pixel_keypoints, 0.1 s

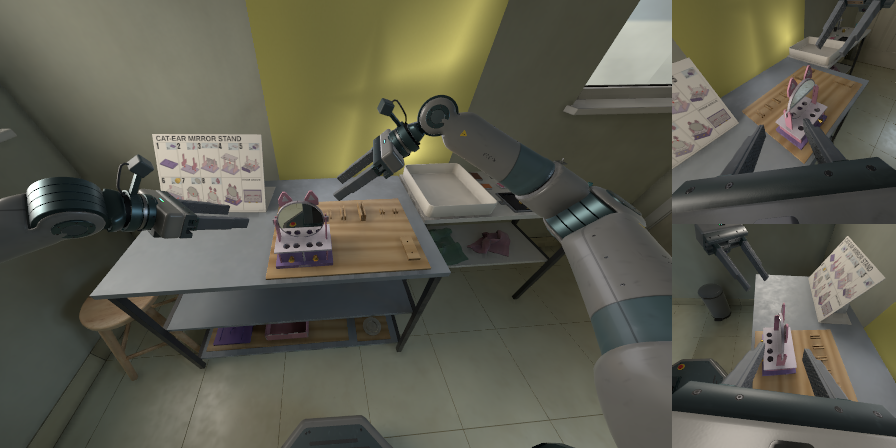R 14 -99 581, -72 45 52, 12 -66 74, 70. L -250 -20 544, 51 1 86, 78 41 -47, 70. Base. Head -3 42. Camera 589, 0 -74 -67

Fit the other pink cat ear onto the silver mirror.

R569422424520468465531440460 L342483499408498499387476499 B500500500 E501500
